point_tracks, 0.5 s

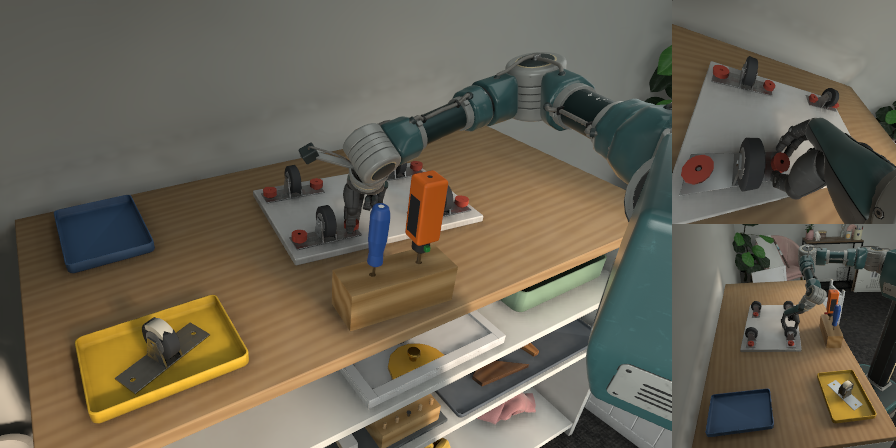R 30 -5 976, -12 83 54, 12 -53 84, 28, tips 15 26 124, 25 68 125, 6 69 125, -10 41 60, -22 40 55. Base. Camera 557, 3 -84 -54
0: (359.5, 164.9, 0.911)
1: (349.2, 226.8, 0.956)
2: (351.5, 213.9, 0.996)
3: (0.015, 0.026, 0.124)
4: (0.025, 0.068, 0.125)
5: (0.006, 0.069, 0.125)
6: (-0.010, 0.041, 0.060)
7: (-0.022, 0.040, 0.055)
base: (0.000, 0.000, 0.000)

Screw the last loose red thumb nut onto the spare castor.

0: (357.5, 162.1, 0.921)
1: (362.5, 224.6, 0.963)
2: (340.6, 216.0, 0.989)
3: (0.015, 0.024, 0.124)
4: (0.024, 0.067, 0.125)
5: (0.006, 0.068, 0.125)
6: (-0.010, 0.041, 0.066)
7: (-0.022, 0.039, 0.060)
